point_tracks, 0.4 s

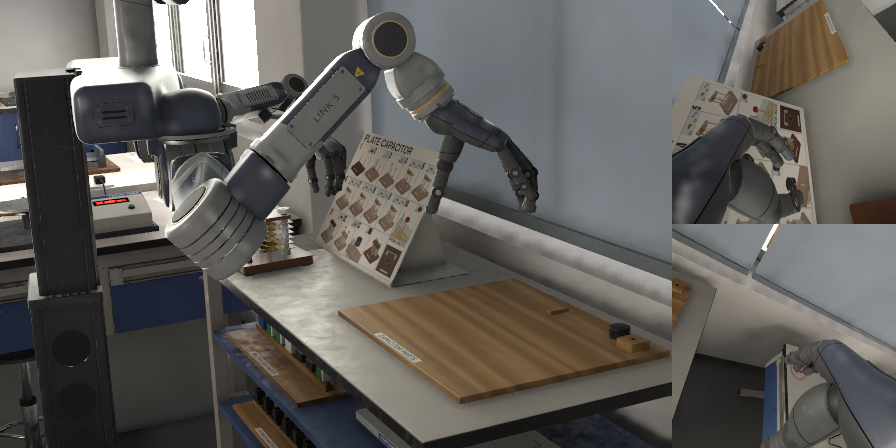R 180 -27 1293, 5 97 24, 100 -5 0, 96, tips 15 -12 123, 21 106 124, 4 106 125, -13 107 122, -28 104 102. L -28 -79 2292, 5 97 24, -68 -14 72, 33, tips 15 -22 124, 24 -71 125, 6 -71 125, -10 -40 66, -22 -39 60. Base. Camera 651, -5 -97 -24
0: (476.5, 106.9, 1.264)
1: (431.8, 203.9, 1.293)
2: (523.7, 199.6, 1.292)
3: (0.015, -0.012, 0.123)
4: (0.021, 0.106, 0.124)
5: (0.004, 0.106, 0.125)
6: (-0.013, 0.107, 0.122)
7: (-0.028, 0.104, 0.102)
10: (319.7, 134.4, 2.263)
11: (314.5, 186.2, 2.311)
12: (330.5, 189.0, 2.273)
13: (0.015, -0.022, 0.124)
14: (0.024, -0.071, 0.125)
15: (0.006, -0.071, 0.125)
16: (-0.010, -0.040, 0.066)
17: (-0.022, -0.039, 0.060)
base: (0.000, 0.000, 0.000)

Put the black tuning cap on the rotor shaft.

0: (475.6, 106.2, 1.264)
1: (431.0, 203.3, 1.293)
2: (523.0, 199.0, 1.292)
10: (319.3, 134.4, 2.264)
11: (314.1, 186.2, 2.311)
12: (330.1, 189.0, 2.273)
13: (0.015, -0.023, 0.124)
14: (0.025, -0.071, 0.125)
16: (-0.010, -0.041, 0.066)
17: (-0.021, -0.039, 0.060)
base: (0.014, -0.111, -0.145)
